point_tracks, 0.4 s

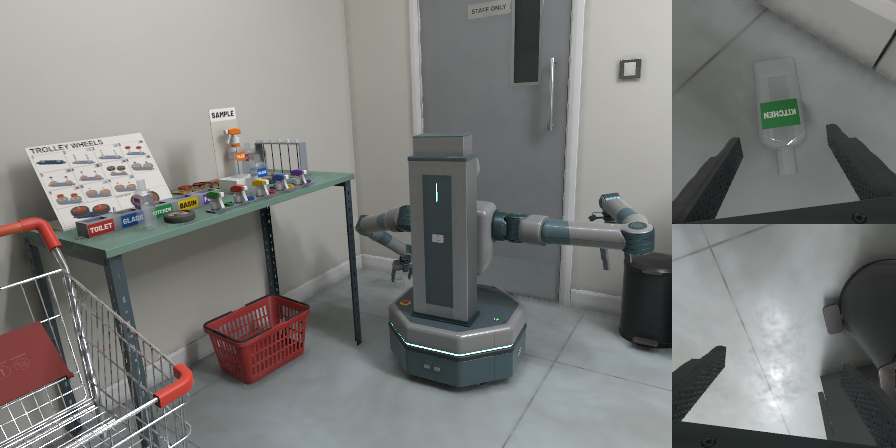R 1170 163 2093, 16 98 9, 89 -18 42, 126. L 397 331 3075, -3 66 75, 98 -12 15, 93. Base. Camera 1222, -8 -96 -26
0: (613.4, 234.0, 2.083)
1: (604.9, 266.2, 2.063)
2: (628.0, 258.6, 2.124)
10: (402.6, 265.5, 2.985)
11: (408.9, 276.0, 3.083)
12: (391.1, 278.5, 3.066)
base: (0.000, 0.000, 0.000)

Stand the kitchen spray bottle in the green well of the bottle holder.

0: (613.4, 234.1, 2.083)
1: (604.9, 266.3, 2.063)
2: (628.0, 258.6, 2.124)
10: (401.5, 270.0, 3.016)
11: (406.6, 280.4, 3.113)
12: (391.3, 282.6, 3.098)
